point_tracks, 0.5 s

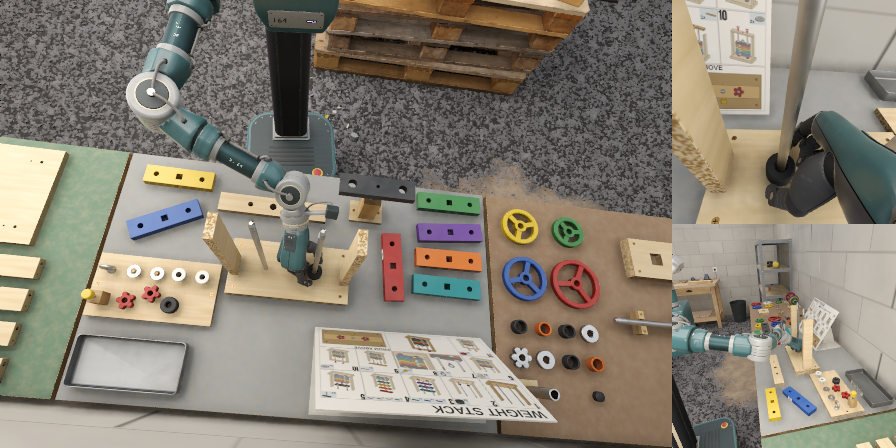R -54 116 897, 36 51 78, -42 84 -35, 28, tips 14 17 124, 15 77 125, 7 44 68, -10 40 59, -22 40 53. Base. Camera 933, 10 -34 -93
0: (290.9, 247.9, 0.803)
1: (317.3, 261.5, 0.906)
2: (308.8, 278.8, 0.889)
3: (0.014, 0.017, 0.124)
4: (0.015, 0.077, 0.125)
5: (0.007, 0.044, 0.068)
6: (-0.010, 0.040, 0.059)
7: (-0.022, 0.040, 0.053)
base: (0.000, 0.000, 0.000)

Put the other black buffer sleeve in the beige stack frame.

0: (279.7, 236.3, 0.791)
1: (307.9, 252.0, 0.893)
2: (298.2, 269.6, 0.876)
3: (0.015, 0.016, 0.124)
4: (0.015, 0.078, 0.126)
5: (0.006, 0.044, 0.074)
6: (-0.010, 0.040, 0.064)
7: (-0.022, 0.039, 0.057)
